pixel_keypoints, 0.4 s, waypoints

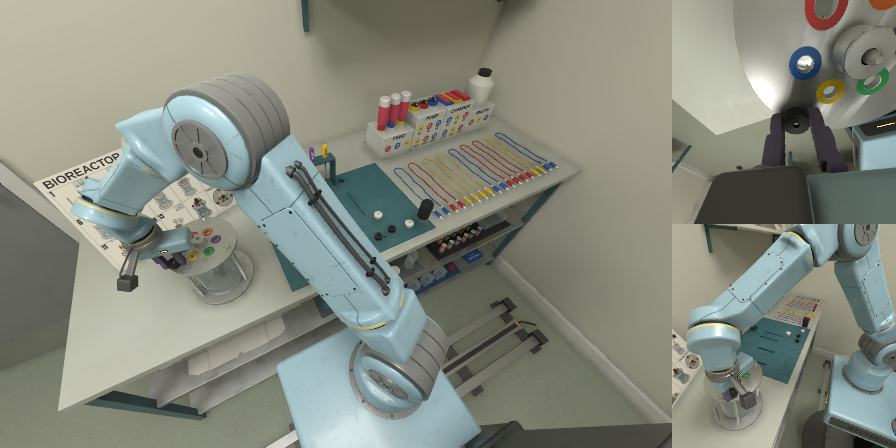R -380 89 599, 0 63 78, 96 -22 18, 24. Base. Camera 710, 0 -63 -78

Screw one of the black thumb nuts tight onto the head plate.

R305504511333549522337555497 B500500500
